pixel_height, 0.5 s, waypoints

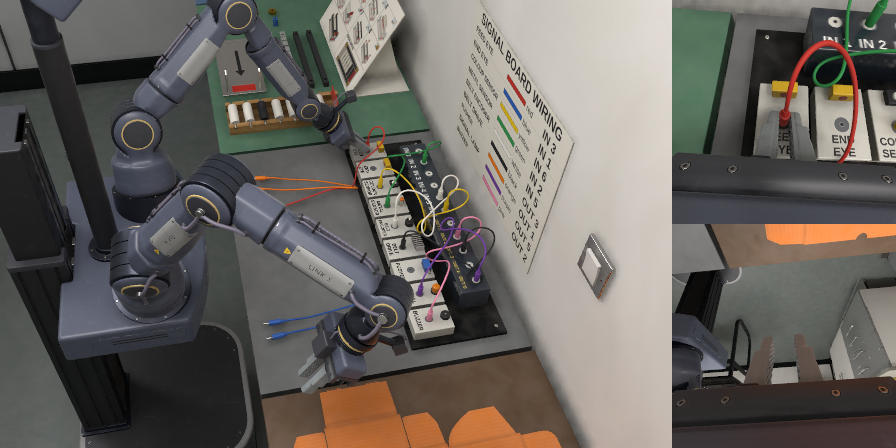R -17 1078 637, -55 82 -12, 21 0 -98, 22. L 110 1271 1463, 69 71 13, 18 0 -98, 11. Base. Camera 1328, 2 73 68, 100 -3 0

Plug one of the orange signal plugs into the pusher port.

R307378250500500499500 L362144061499501502511 B500500500
